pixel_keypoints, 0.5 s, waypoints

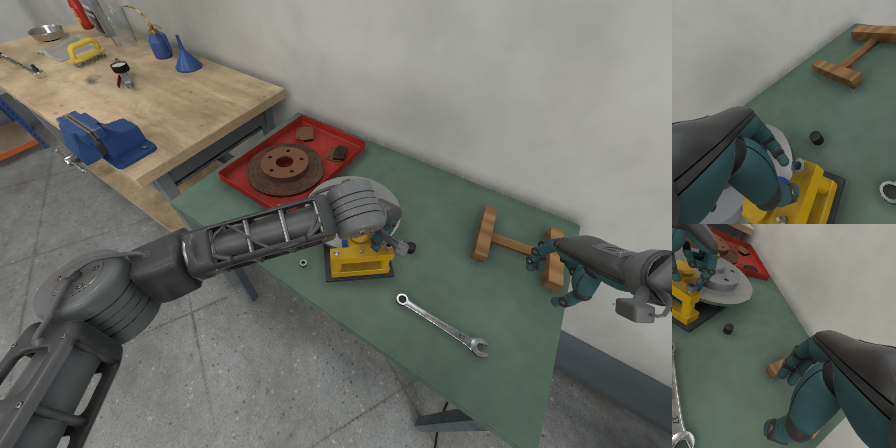R 365 100 473, 1 61 79, -9 -79 61, 51, tips 15 14 124, 23 80 125, 6 80 125, -10 40 66. L 101 37 602, 0 61 79, -57 65 -50, 13, tips 15 -27 124, 16 -66 126, 6 -43 74, -10 -40 66. Base. Camera 624, 0 -61 -79

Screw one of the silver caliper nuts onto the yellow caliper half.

R762527500722616497698556503t500499500i500501500m500501500r500500499 L570478487555540487563521492t500500500i499501499m500500500r500500500 B500501500
